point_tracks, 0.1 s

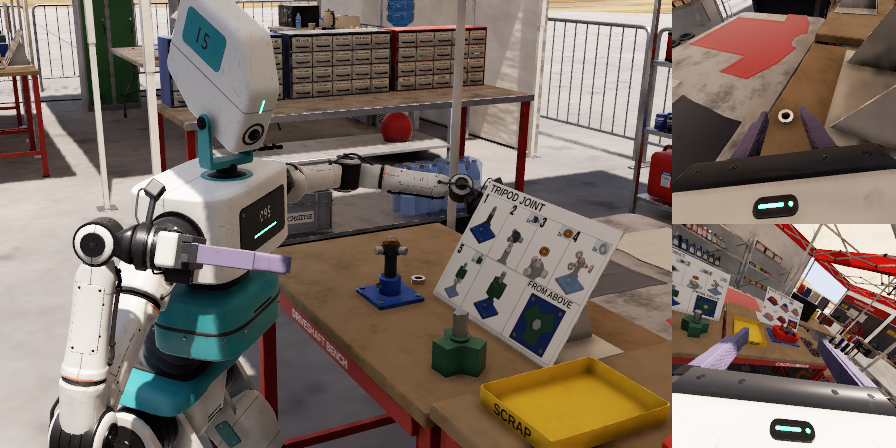R -78 57 1119, 99 13 1, 2 -5 -100, 128. L 486 90 1937, 65 70 -29, -57 20 -80, 59. Base. Camera 743, 0 -95 -31
0: (195.9, 252.3, 1.117)
1: (282.3, 263.0, 1.193)
2: (277.2, 263.2, 1.045)
10: (498.1, 225.3, 1.972)
11: (526.9, 263.4, 1.906)
12: (538.7, 255.8, 1.969)
base: (0.000, 0.000, 0.000)

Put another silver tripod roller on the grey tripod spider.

10: (499.8, 227.5, 1.972)
11: (528.5, 265.4, 1.904)
12: (541.9, 256.6, 1.964)
